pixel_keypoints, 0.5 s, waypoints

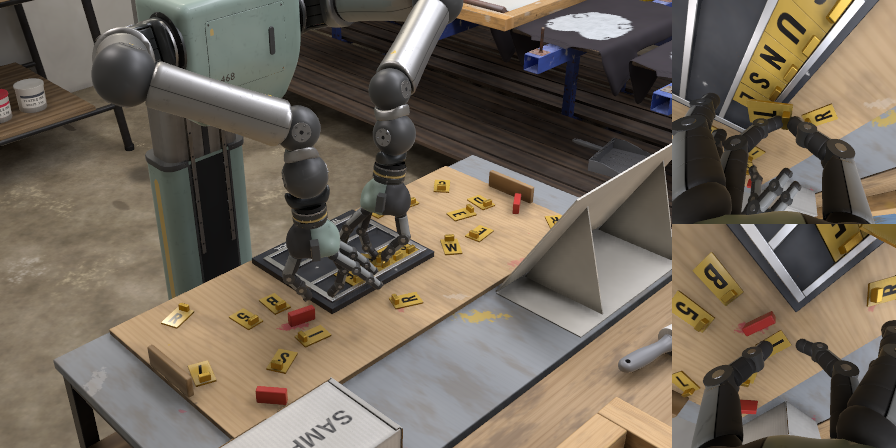R -30 118 1567, 9 85 52, 99 -14 6, 26, tips 0 -22 145, 23 102 129, 0 22 146, -23 103 129. L 82 53 1665, -10 92 39, 95 20 -23, 2, tips 0 12 144, 23 -78 145, 0 -8 146, -23 -78 144. Base. Camera 987, -3 -86 -51

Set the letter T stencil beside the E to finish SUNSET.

R457558478451650474476633487t500500500i500500500m500500500r500500501 L516484482509571486503565489t500481490i500500500m500530482r500500500 B500500500
